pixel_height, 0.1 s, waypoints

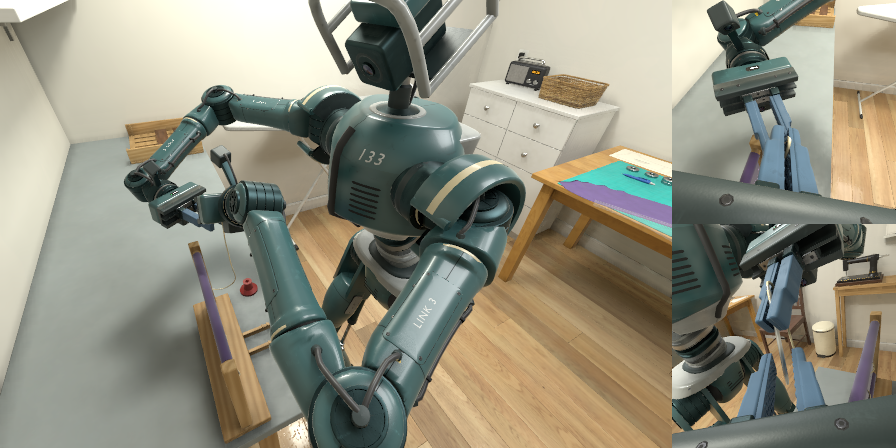R -243 401 530, 87 12 -47, -47 -1 -88, 17. L -224 360 519, -57 50 65, 81 21 55, 3. Base. Camera 685, 2 60 80, 100 -3 0

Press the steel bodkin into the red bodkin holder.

R213221284500501501501 L216207326499500500498 B499500500
